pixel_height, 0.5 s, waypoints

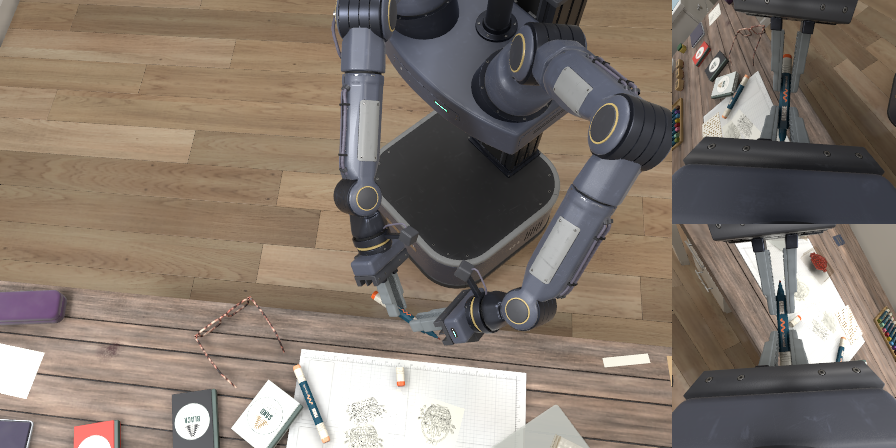R 8 1237 414, 28 67 -69, -53 -50 -69, 15. L 51 1235 383, -75 65 11, 53 50 69, 15. Camera 1342, -8 90 43, 100 8 0

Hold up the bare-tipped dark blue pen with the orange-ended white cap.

R396306105500500500485 L420321108501499500521
